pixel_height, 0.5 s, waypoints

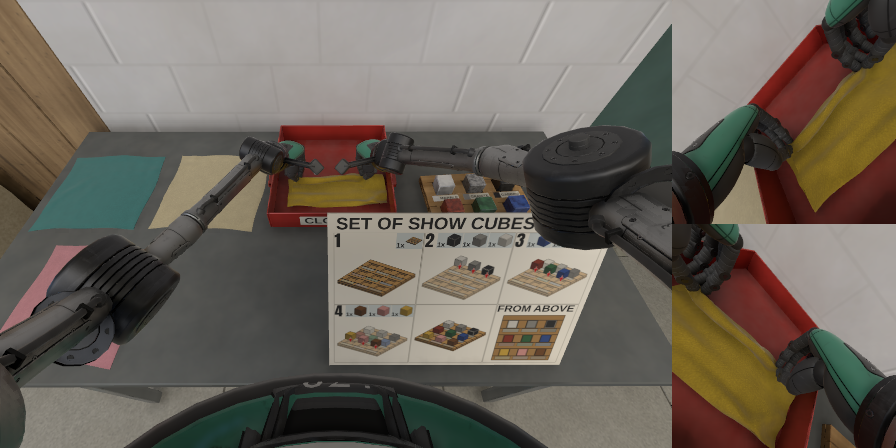R 76 590 575, 2 99 14, -26 -13 96, 0, tips 15 42 122, 21 55 124, 4 54 124, -13 52 122, -28 54 109. L -101 588 568, 0 99 13, -25 12 -96, 0, tips 15 -40 123, 21 -54 125, 4 -53 124, -13 -50 122, -28 -52 109. Base. Head 0 54. Camera 620, 0 82 58, 100 0 0

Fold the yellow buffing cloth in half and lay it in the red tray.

R365171055500500500500t500501500i500499500m500500500r500500500l500500500 L294171062500500501500t500495498i500504499m500500500r500499500l500500500 B500500500 E499500
